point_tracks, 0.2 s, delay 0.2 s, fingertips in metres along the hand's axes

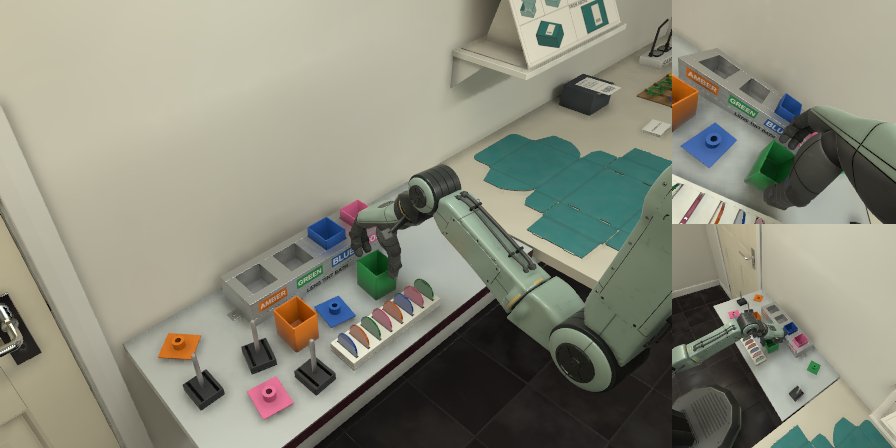R 85 72 1138, 4 79 61, -59 -48 65, 74, tips 19 9 149, 31 103 150, 8 103 150, -13 48 79. Base. Camera 843, -4 -79 -62
0: (376.8, 211.2, 1.064)
1: (391.4, 270.1, 1.107)
2: (361.9, 246.4, 1.169)
3 thumb: (0.019, 0.009, 0.149)
4 index: (0.031, 0.103, 0.150)
5 middle: (0.008, 0.103, 0.150)
6 ring: (-0.013, 0.048, 0.079)
base: (0.000, 0.000, 0.000)

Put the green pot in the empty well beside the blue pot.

0: (376.5, 216.7, 1.072)
1: (390.9, 275.0, 1.116)
2: (361.7, 251.1, 1.177)
4 index: (0.031, 0.102, 0.150)
6 ring: (-0.013, 0.048, 0.080)
